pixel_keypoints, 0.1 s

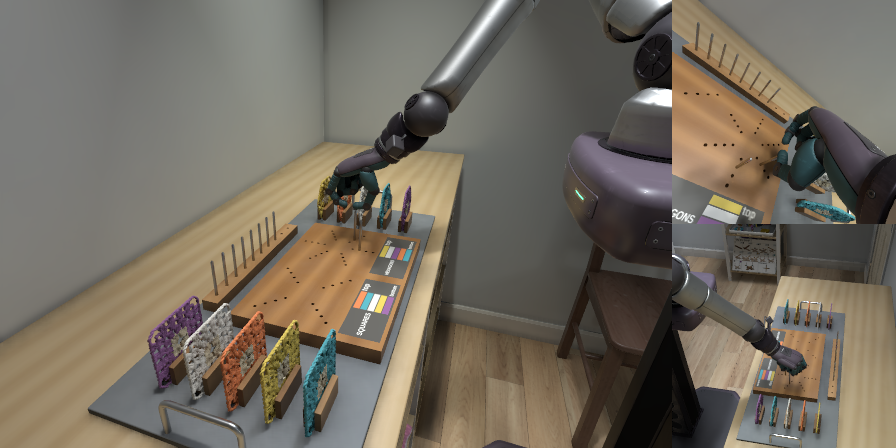R 27 -29 810, -10 89 45, -94 -23 26, 3, tips 17 32 106, 19 57 108, 6 45 63, -10 43 56, -22 42 51. Base. Camera 421, 0 -90 -43

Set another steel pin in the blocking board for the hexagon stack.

R492386498493474497480469499t500500500i499505500m500499506r500498505l500499503 B500500500
